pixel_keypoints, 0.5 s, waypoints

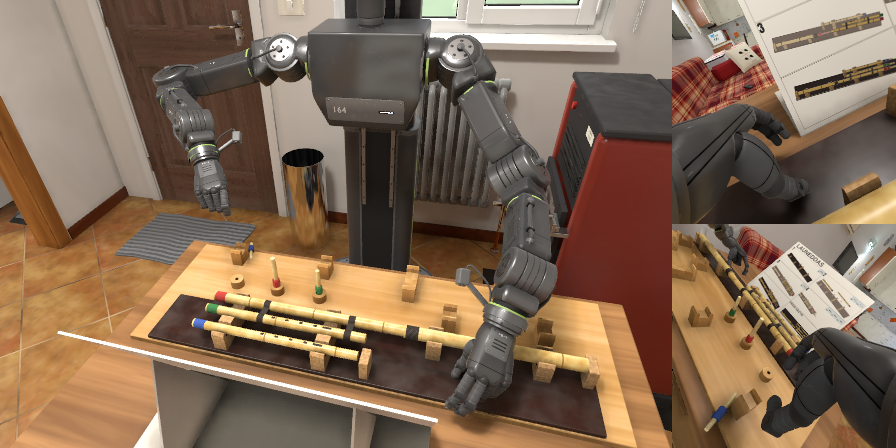R -227 -22 922, 22 87 43, 24 38 -89, 22, tips 14 12 92, 14 58 92, 6 36 62, -8 34 55, -18 33 50. L 183 251 664, -35 77 53, 28 -45 85, 51, tips 13 -7 105, 20 -71 105, 5 -71 105, -8 -34 55, -18 -33 50. Base. Camera 632, -4 -82 -57

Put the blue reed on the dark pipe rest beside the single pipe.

R383409511396484506403490519t501509499i500499500m500500500r500500500l500500499 L660670502618717505616774499t499501499i500500500m500501500r500500500l500500500 B500500500
